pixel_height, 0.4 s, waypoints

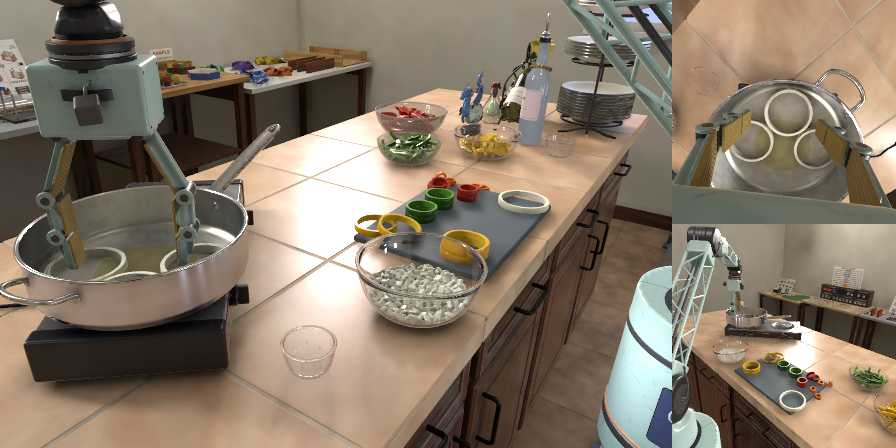R -267 327 605, 0 100 1, -100 0 -8, 125. Base. Camera 493, 0 43 90, 100 0 0

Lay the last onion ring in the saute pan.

R184200216500500500500 B500500500
